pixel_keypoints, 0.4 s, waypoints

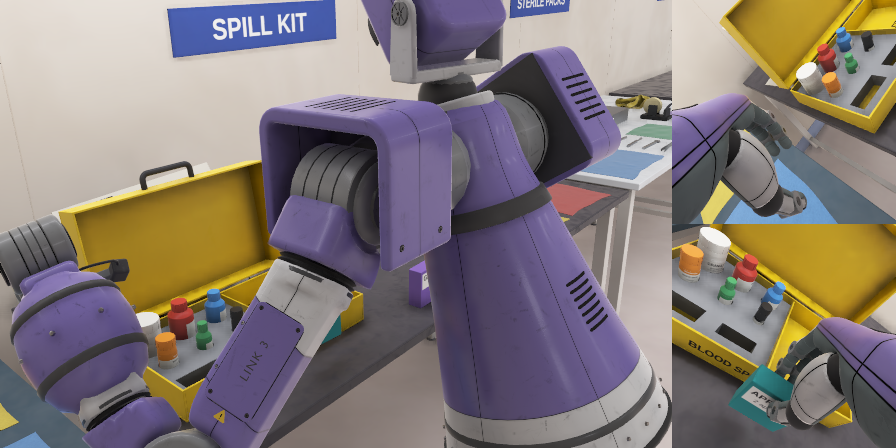R -26 139 1121, 4 94 34, -70 -22 68, 20, tips 15 29 125, 24 64 126, 6 63 125, -10 43 56. L -339 179 838, 3 94 35, 38 31 -87, 50, tips 15 -14 124, 24 -79 125, 6 -80 125, -10 -40 66. Base. Camera 649, -4 -94 -35

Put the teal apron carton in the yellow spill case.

R451506500459603505450597496t501508497i499496499m500495499r500500500 L228578500245720503244684498t500500500i500500500m500500500r500500500 B500500500
